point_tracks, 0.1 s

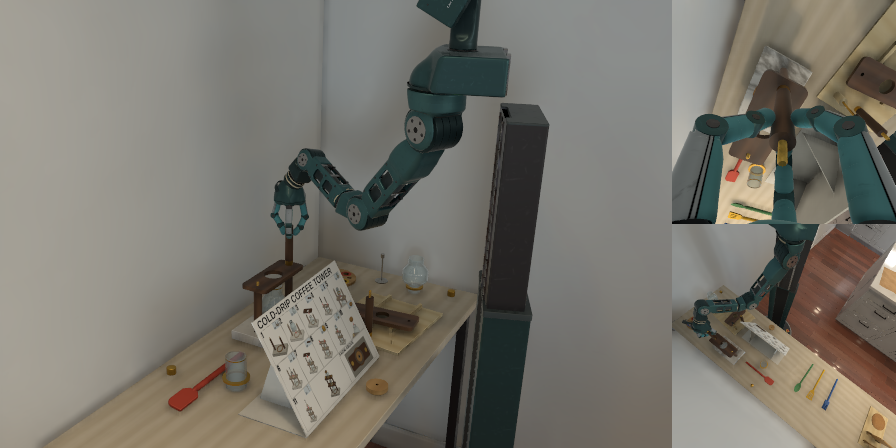R -137 23 2234, -3 93 35, 86 20 -46, 20, tips 0 -19 151, 15 9 151, -16 9 151. Base. Camera 1094, 3 -94 -35
0: (289.1, 192.4, 2.191)
1: (283.0, 229.5, 2.243)
2: (294.3, 232.3, 2.225)
3: (0.000, -0.019, 0.151)
4: (0.015, 0.009, 0.151)
5: (-0.016, 0.009, 0.151)
base: (0.000, 0.000, 0.000)

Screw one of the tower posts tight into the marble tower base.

0: (288.5, 192.5, 2.192)
1: (281.5, 230.6, 2.236)
2: (295.3, 231.3, 2.234)
3: (0.000, -0.021, 0.150)
4: (0.015, 0.009, 0.150)
5: (-0.016, 0.009, 0.150)
